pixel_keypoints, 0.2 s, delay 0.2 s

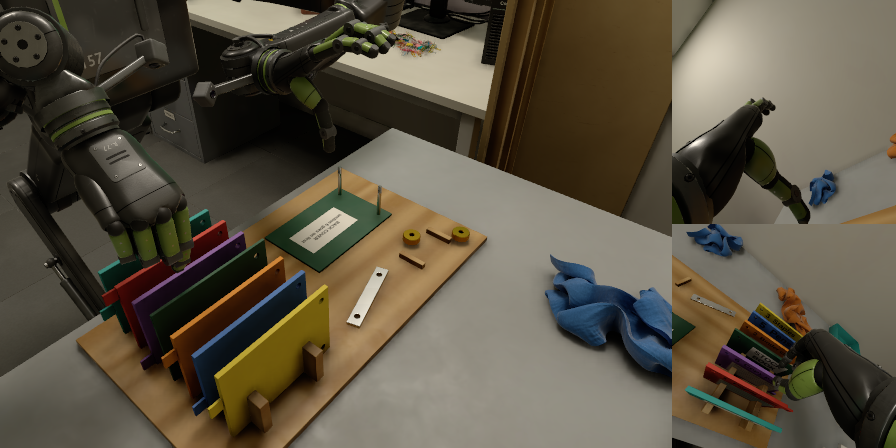R -177 33 538, 1 77 64, 76 41 -50, 7, tips 15 31 124, 16 62 125, 6 44 75, -10 40 67, -21 39 60. L 26 -139 625, 69 70 -19, -31 52 79, 96, tips 15 36 106, 21 -129 107, 4 -131 108, -13 -131 104, -31 -125 83. Base. Camera 1314, -1 -77 -64

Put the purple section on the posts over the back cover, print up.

R297437520321567516333580521t500500500i500500500m500500500r500501500l500500500 L455236500t500500500i500500500m500500500r500500500l501500501 B500500500
